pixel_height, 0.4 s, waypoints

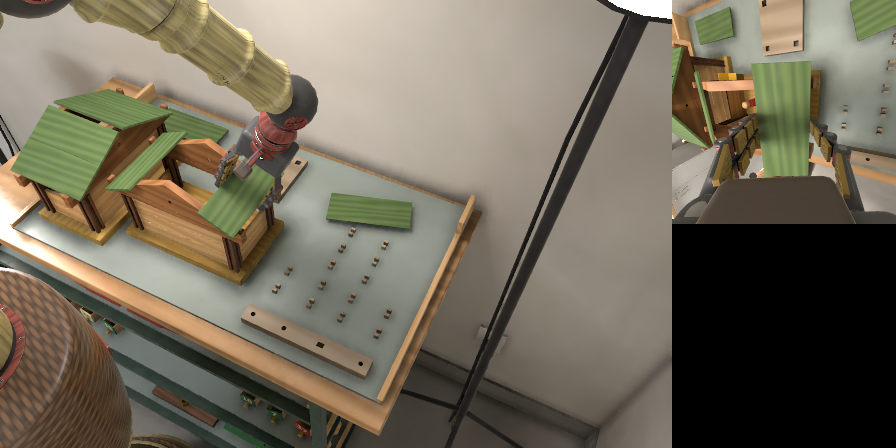R -172 814 755, -38 91 19, 81 42 -41, 79. Base. Camera 1025, 0 77 63, 100 0 0

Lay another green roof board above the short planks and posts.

R243189204500500500491 B500500500
